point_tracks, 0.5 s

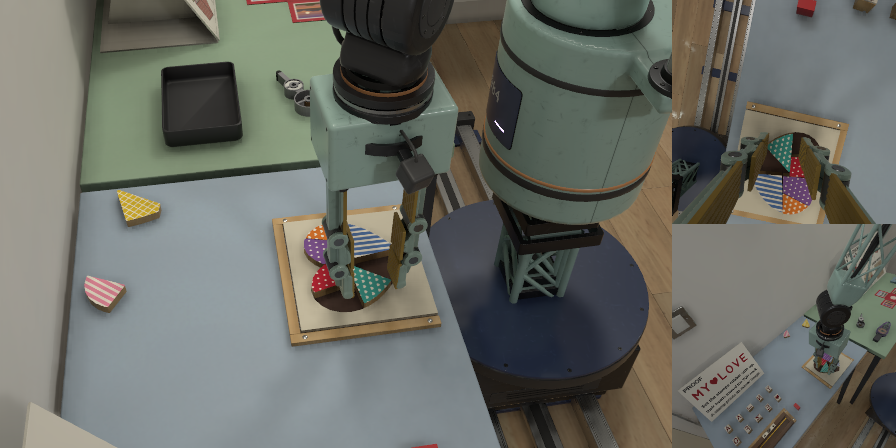R 40 50 872, -1 70 71, -97 17 -18, 47. Base. Camera 1511, 1 -70 -71
0: (375.7, 188.5, 0.786)
1: (399.5, 262.4, 0.878)
2: (341.6, 273.2, 0.866)
base: (0.000, 0.000, 0.000)

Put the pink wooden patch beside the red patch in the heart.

0: (284.1, 174.7, 0.772)
1: (317.8, 266.6, 0.847)
2: (260.0, 247.5, 0.867)
